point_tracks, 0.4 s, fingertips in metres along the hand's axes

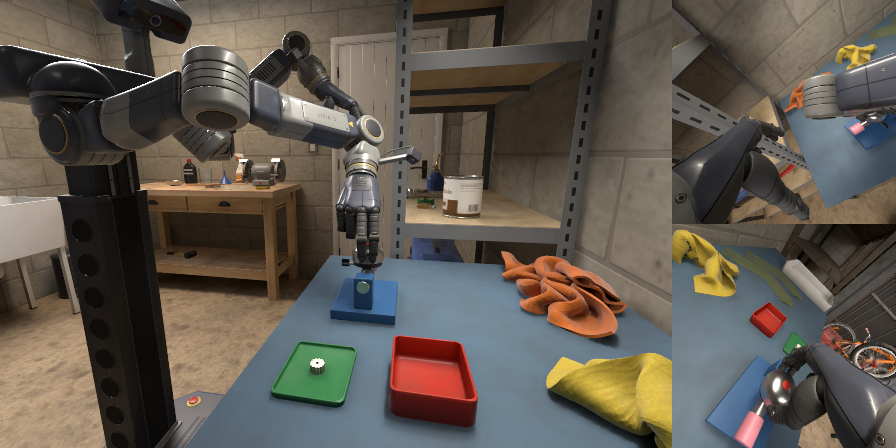R 58 47 590, 1 98 21, -11 21 -97, 50, tips 16 15 124, 24 80 125, 5 79 125, -10 41 61, -21 40 55. L 14 -203 774, 1 98 21, -98 -3 19, 96, tips 15 12 123, 23 -106 124, 6 -106 125, -10 -40 66, -21 -39 60. Base. Camera 279, -1 -98 -21
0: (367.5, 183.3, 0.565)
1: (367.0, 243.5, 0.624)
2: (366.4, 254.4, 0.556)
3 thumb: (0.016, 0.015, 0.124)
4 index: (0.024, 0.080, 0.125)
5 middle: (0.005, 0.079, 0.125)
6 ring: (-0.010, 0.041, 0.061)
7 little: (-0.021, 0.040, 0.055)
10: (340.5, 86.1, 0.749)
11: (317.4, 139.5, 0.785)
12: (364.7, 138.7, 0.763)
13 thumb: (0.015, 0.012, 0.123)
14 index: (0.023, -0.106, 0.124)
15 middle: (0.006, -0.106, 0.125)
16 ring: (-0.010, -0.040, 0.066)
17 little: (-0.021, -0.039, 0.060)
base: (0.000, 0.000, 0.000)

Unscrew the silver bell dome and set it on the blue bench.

0: (367.9, 183.5, 0.563)
1: (355.8, 246.1, 0.608)
2: (378.9, 252.2, 0.569)
3 thumb: (0.017, 0.046, 0.116)
4 index: (0.022, 0.063, 0.123)
5 middle: (0.006, 0.065, 0.122)
6 ring: (-0.010, 0.041, 0.058)
7 little: (-0.021, 0.040, 0.052)
10: (340.5, 85.9, 0.748)
11: (317.3, 139.4, 0.784)
12: (364.7, 138.6, 0.763)
16 ring: (-0.009, -0.040, 0.067)
